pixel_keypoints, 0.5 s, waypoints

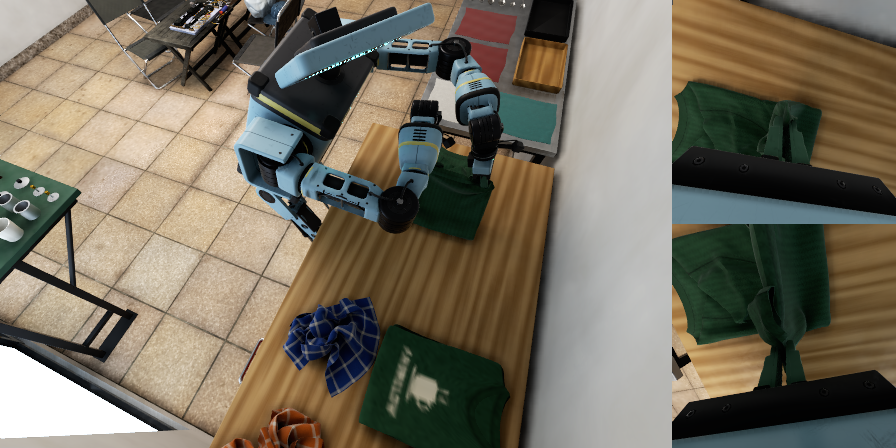R 277 -197 1113, 15 54 83, -37 81 -46, 7. L 467 -132 1058, 33 58 74, -38 81 -45, 6. Base. Camera 1852, -5 -51 -86

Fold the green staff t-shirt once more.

R585369500583407498581412502 L646394500646439502647433498 B500523500
